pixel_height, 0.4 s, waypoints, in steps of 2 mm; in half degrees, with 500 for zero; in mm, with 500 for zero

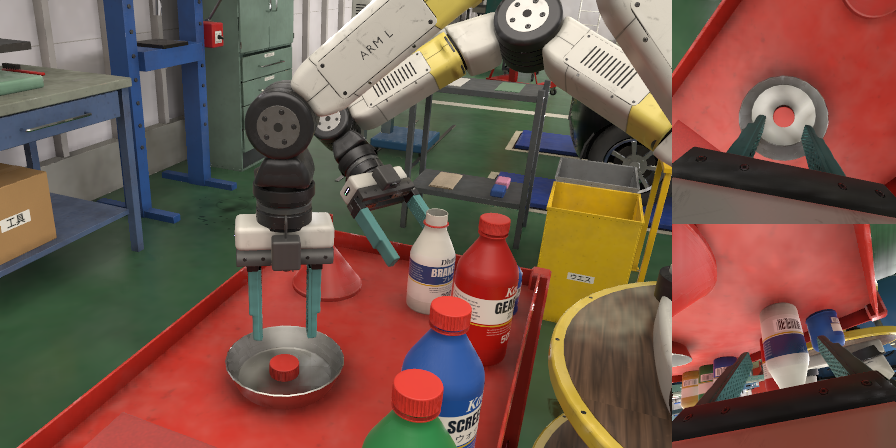R 139 404 863, 50 56 -66, 80 0 61, 96. L -50 415 646, 0 100 0, 99 0 13, 54. Camera 1344, 1 39 92, 100 -3 0

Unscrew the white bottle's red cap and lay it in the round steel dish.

R397220485500500500500 L283282495500500500500
